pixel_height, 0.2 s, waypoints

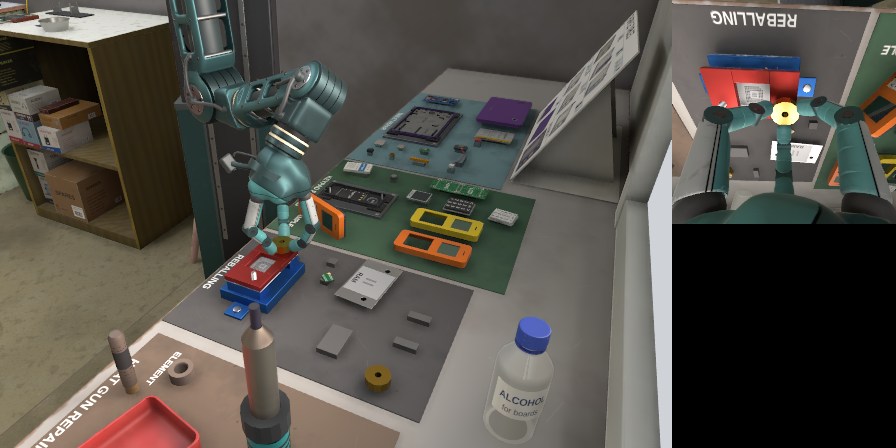R -82 453 672, 0 100 -1, 81 0 58, 27, tips 0 -23 151, 22 13 151, -15 9 149. Base. Camera 518, 0 53 85, 100 0 0

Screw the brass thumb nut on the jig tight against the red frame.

R282239066501502500501t500498500i501500500m499501500 B500500500
